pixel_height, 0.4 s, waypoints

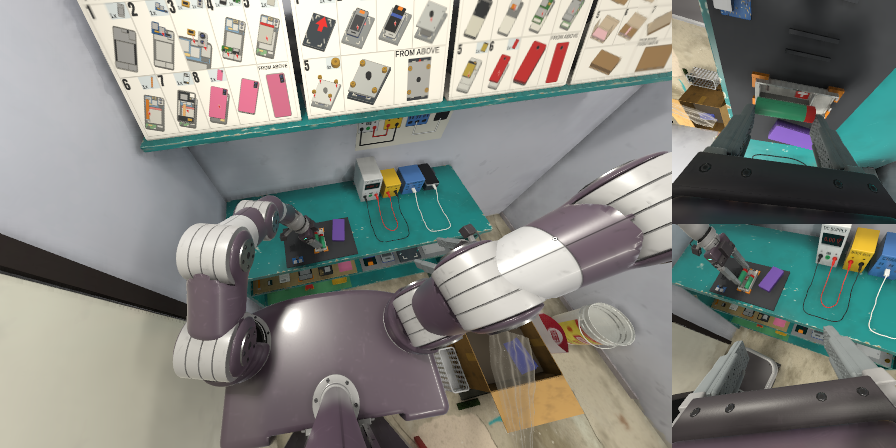R 278 605 268, -43 73 53, 76 -3 65, 94. L -84 866 457, 39 92 8, -21 0 98, 69. Base. Camera 931, 0 85 52, 100 0 0

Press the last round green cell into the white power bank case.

R430252326 L316237057500500500490 B500500500
